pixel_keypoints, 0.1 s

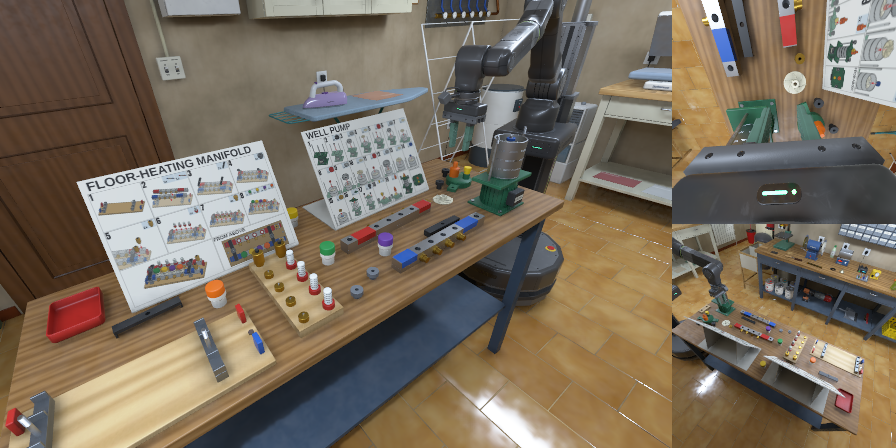R 369 -238 958, 5 85 52, -58 -41 71, 36. Base. Camera 1297, -4 -85 -52

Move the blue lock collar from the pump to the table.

R646297476646366477629359478 B500500500
